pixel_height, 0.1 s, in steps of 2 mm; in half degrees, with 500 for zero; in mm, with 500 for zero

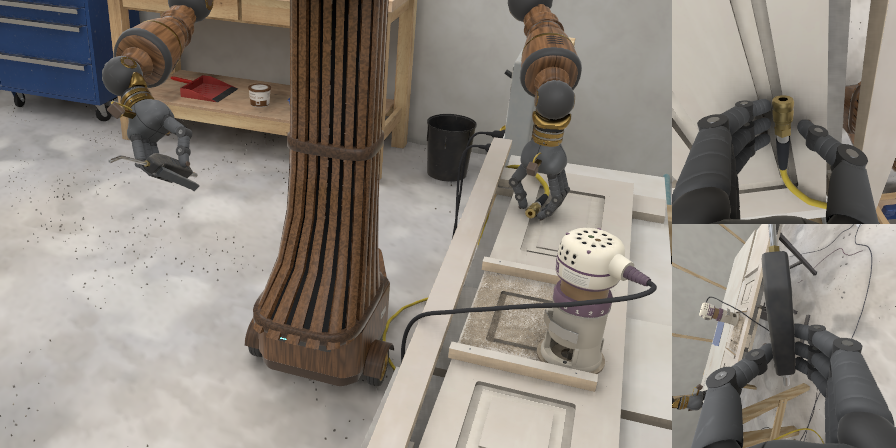R -275 585 1310, 53 49 -70, -72 69 -7, 17, tips 0 -18 144, 23 17 146, 0 17 146, -23 17 146. L 438 733 1487, -2 100 2, -83 -2 55, 31, tips 0 25 145, 23 -24 147, 0 -23 146, -23 -23 146. Camera 1611, 1 47 88, 100 -3 0

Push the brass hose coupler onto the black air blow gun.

R175166513500500500485t500533481i500480491m500480492r500480492 L534206437500500501490t500495500i500505500m500504500r500504501
